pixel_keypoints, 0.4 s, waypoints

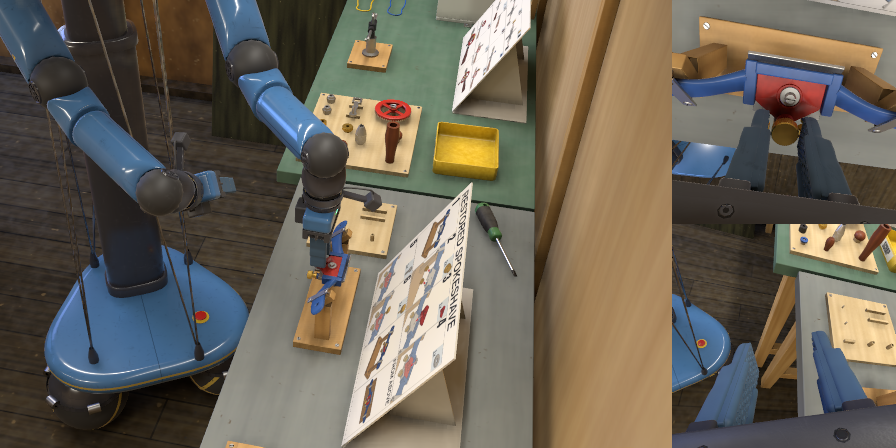R -224 -65 1544, 27 -6 96, 93 -24 -28, 46. L -29 55 1505, -5 76 65, -21 63 -75, 26. Base. Camera 1157, 4 -76 -65

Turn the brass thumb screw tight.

R352449500 L486467500492553503475533497 B500500500
